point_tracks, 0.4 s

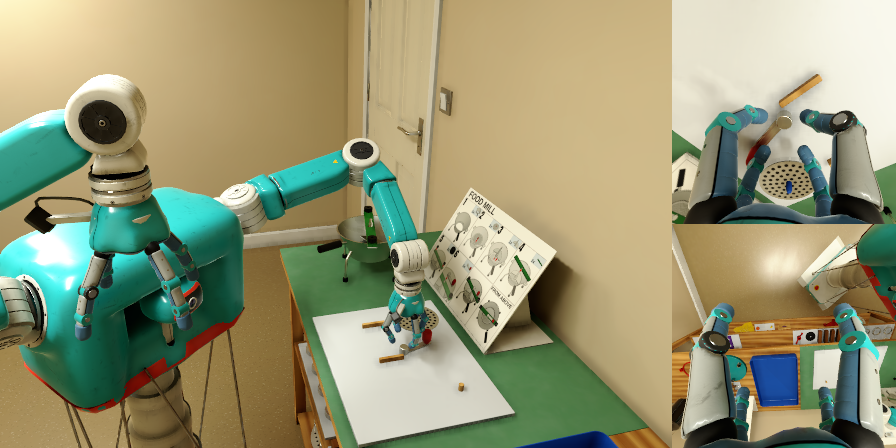R -222 86 609, 0 91 42, 58 -34 74, 126, tips 0 -73 123, 72 0 123, 0 72 123, -72 0 123. L 163 264 1255, 1 91 42, -93 16 -34, 50, tips 0 32 123, 32 0 123, 0 -31 123, -32 0 124. Base. Camera 830, 0 -91 -42
0: (123.8, 201.2, 0.558)
1: (82.2, 329.0, 0.555)
2: (191.1, 271.5, 0.663)
3: (0.000, -0.073, 0.123)
4: (0.072, 0.000, 0.123)
5: (0.000, 0.072, 0.123)
6: (-0.072, 0.000, 0.123)
10: (406.5, 291.2, 1.205)
11: (390.8, 338.0, 1.243)
12: (416.7, 331.0, 1.267)
13: (0.000, 0.032, 0.123)
14: (0.032, 0.000, 0.123)
15: (0.000, -0.031, 0.123)
16: (-0.032, 0.000, 0.124)
base: (0.000, 0.000, 0.000)

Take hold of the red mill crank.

0: (123.8, 201.3, 0.558)
1: (82.2, 329.0, 0.555)
2: (191.1, 271.6, 0.663)
10: (406.2, 294.5, 1.210)
11: (392.2, 340.7, 1.249)
12: (414.5, 334.1, 1.272)
13: (0.000, 0.028, 0.124)
14: (0.027, 0.000, 0.123)
15: (0.000, -0.026, 0.123)
16: (-0.026, 0.000, 0.124)
